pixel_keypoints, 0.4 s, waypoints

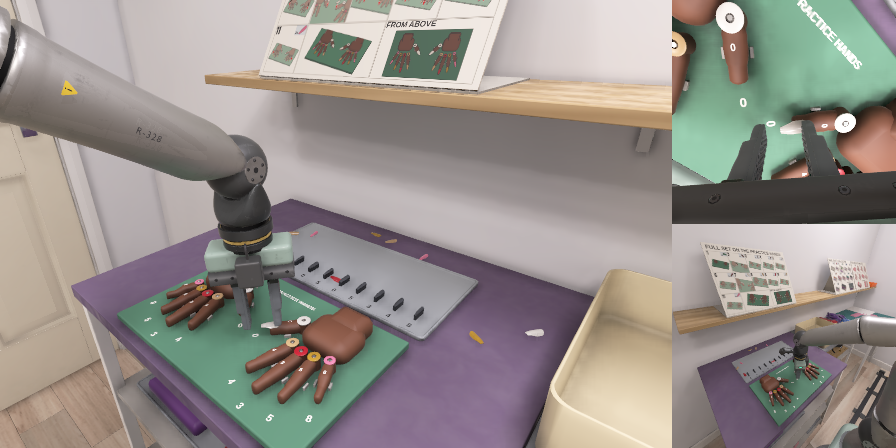R -106 134 593, 7 91 40, 99 -11 8, 32. Base. Camera 414, -2 -91 -42

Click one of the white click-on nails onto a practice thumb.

R413530503405644503445637504 B500500500
